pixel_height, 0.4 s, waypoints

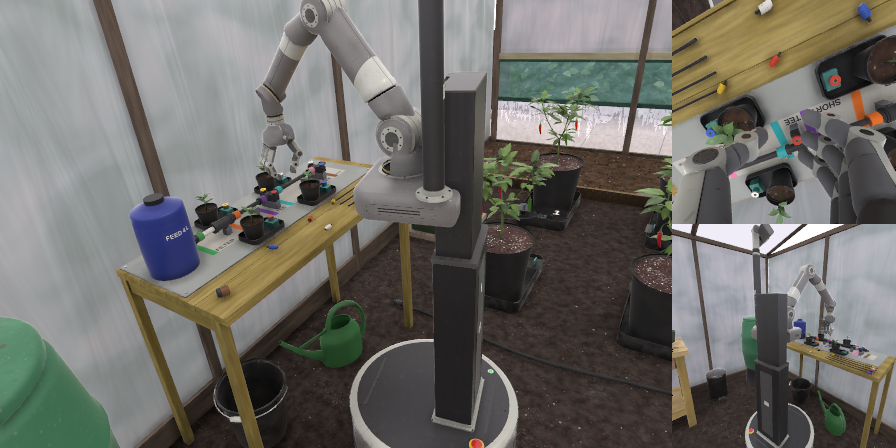R -259 626 1633, 0 100 1, -88 0 -47, 43, tips 0 -34 176, 30 32 178, 0 33 178, -30 32 178. Base. Camera 794, -5 47 88, 99 11 0

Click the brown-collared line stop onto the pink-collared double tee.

R272180169499471499500t500499500i500501500m500500500r500501500 B500500500
